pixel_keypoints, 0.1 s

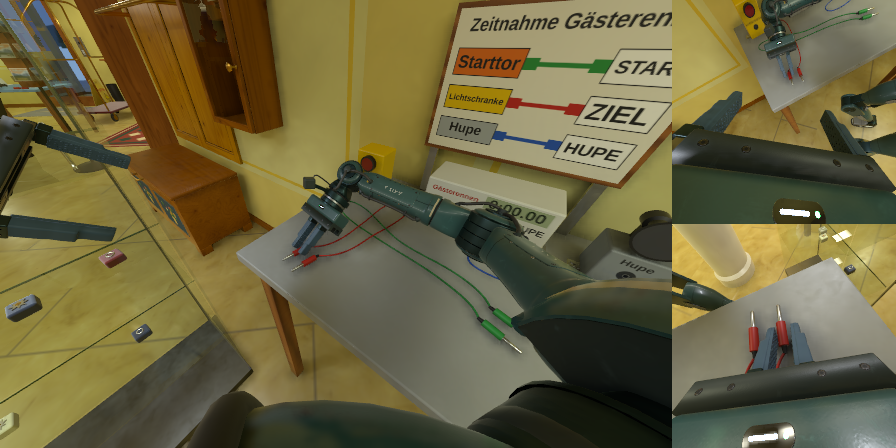R -84 54 543, -59 80 2, -63 -48 61, 20. L -295 -40 294, 65 19 73, 27 85 -46, 110. Base. Camera 397, 0 -78 -62

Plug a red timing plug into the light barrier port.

R494473500467536511462529489 B500500500
